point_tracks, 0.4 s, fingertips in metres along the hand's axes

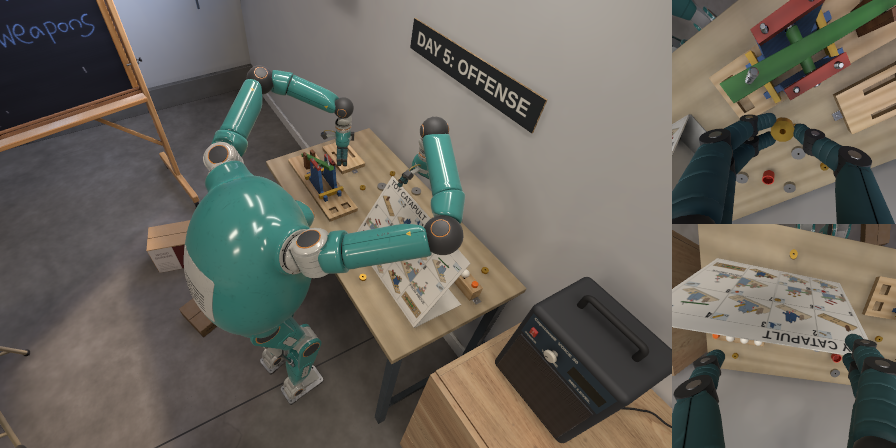R 260 -92 1235, 0 66 75, -64 -58 51, 126, tips 0 -75 146, 12 74 147, -12 74 147. L 27 -252 1588, 0 67 75, 9 -74 66, 17, tips 0 18 145, 12 -16 146, -12 -16 146. Base. Camera 1204, -1 -66 -75
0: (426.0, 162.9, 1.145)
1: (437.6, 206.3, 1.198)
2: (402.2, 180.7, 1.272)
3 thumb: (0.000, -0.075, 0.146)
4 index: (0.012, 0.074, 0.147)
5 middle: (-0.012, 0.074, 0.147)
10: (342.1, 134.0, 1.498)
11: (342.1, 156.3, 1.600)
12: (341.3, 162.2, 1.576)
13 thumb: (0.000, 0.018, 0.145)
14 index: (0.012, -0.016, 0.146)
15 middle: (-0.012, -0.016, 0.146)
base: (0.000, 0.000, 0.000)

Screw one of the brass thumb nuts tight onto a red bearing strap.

0: (425.9, 163.0, 1.145)
1: (437.6, 206.4, 1.198)
2: (402.1, 180.8, 1.272)
10: (325.6, 116.0, 1.492)
11: (324.8, 140.9, 1.588)
12: (327.2, 144.0, 1.575)
13 thumb: (0.000, 0.008, 0.141)
14 index: (0.012, -0.009, 0.143)
15 middle: (-0.012, -0.008, 0.143)
